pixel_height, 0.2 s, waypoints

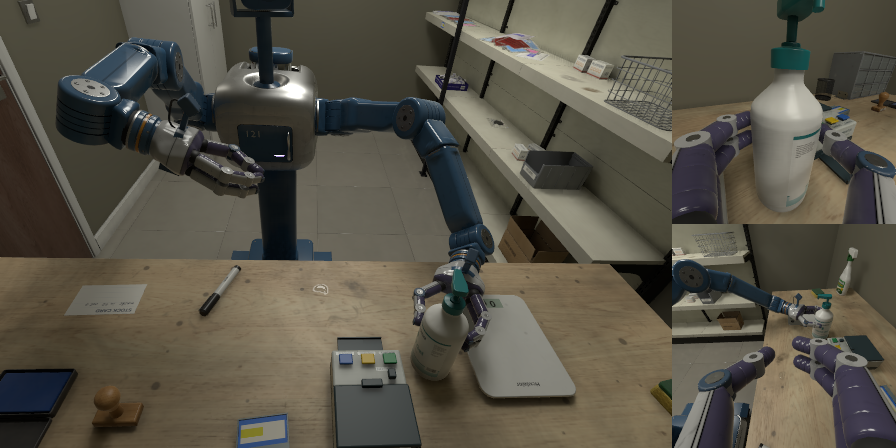R -115 290 490, 91 41 7, 7 0 -100, 19, tips 0 -18 146, 12 17 147, -12 18 147. L 213 485 357, -46 7 -89, -89 0 46, 65, tips 0 43 146, 12 -40 147, -12 -40 146. Camera 580, 4 61 79, 100 -7 0

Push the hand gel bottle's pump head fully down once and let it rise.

R251175290501501501501t500500500i500500500m500501500 L443328095500500500485t500472494i500523496m500523496
